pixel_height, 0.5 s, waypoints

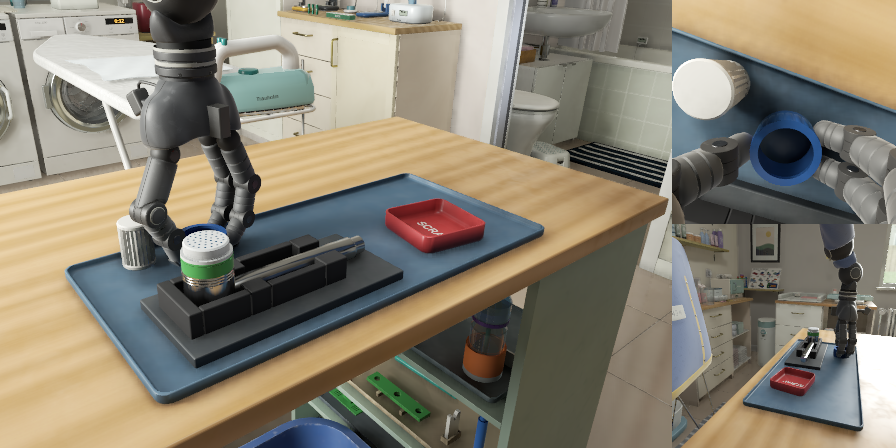R -144 287 580, 1 100 -1, 57 0 82, 43, tips 0 -34 175, 15 32 178, -15 32 177. Camera 321, 1 42 91, 100 -2 0

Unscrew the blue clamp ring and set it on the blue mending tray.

R201237031500500500487t500503500i500497499m500497499
